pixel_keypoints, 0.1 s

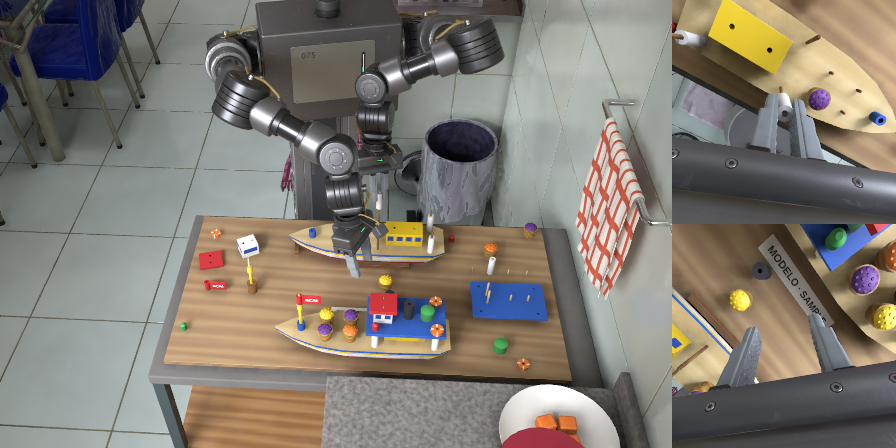R 57 90 1600, 19 77 61, -48 62 -63, 49. L 106 -71 1729, 7 85 53, -97 18 -17, 13. Base. Camera 1328, -1 -72 -70

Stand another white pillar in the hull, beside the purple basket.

R515497500 L540391501538458502545455501 B500500500
